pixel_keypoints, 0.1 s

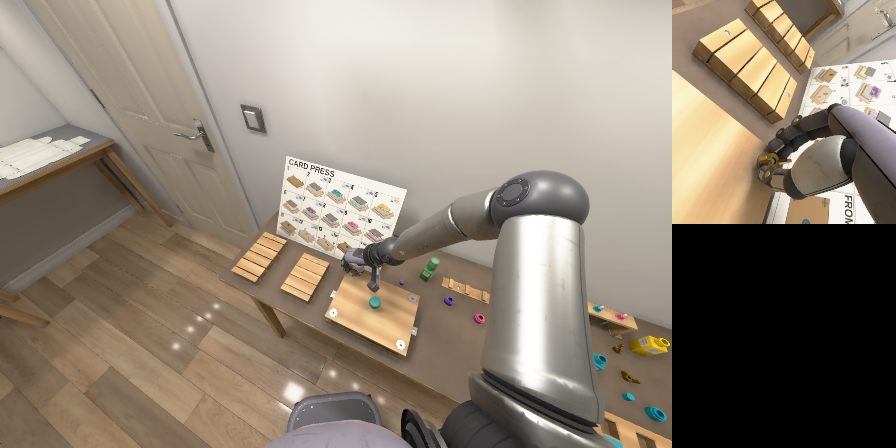R 52 148 701, 0 66 75, -82 -43 38, 16, tips 13 25 104, 20 54 105, 6 54 106, -8 33 55. Base. Head -5 49. Camera 1492, 0 -66 -75

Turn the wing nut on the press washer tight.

R517537500521575498509564501t500498500i500502500m499502499r500500500 B500500500
